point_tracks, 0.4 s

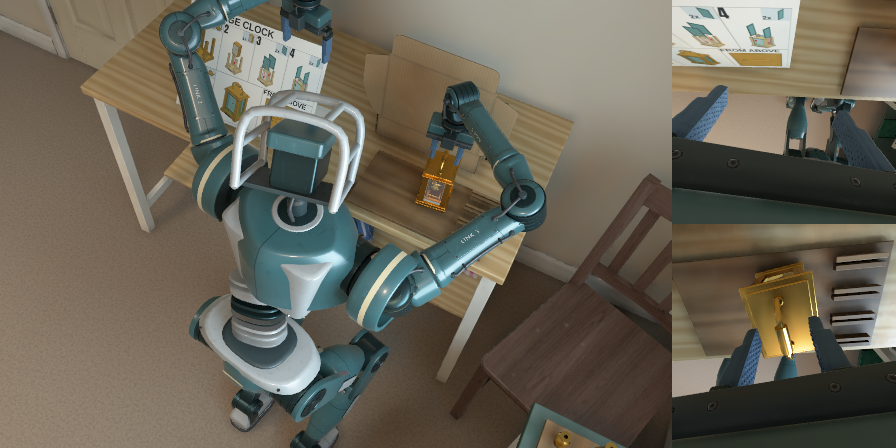R 271 -168 1616, -4 54 84, 94 31 -16, 50. L -72 -425 1563, -4 56 83, 79 53 -32, 110. Base. Camera 1401, 4 -56 -83
0: (453.5, 122.8, 1.515)
1: (430.6, 151.0, 1.622)
2: (457.9, 159.4, 1.611)
10: (305.4, 3.2, 1.464)
11: (326.3, 57.5, 1.542)
12: (284.5, 33.5, 1.584)
base: (0.000, 0.000, 0.000)

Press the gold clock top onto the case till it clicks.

0: (455.2, 112.6, 1.482)
1: (431.9, 142.5, 1.588)
2: (459.8, 150.8, 1.577)
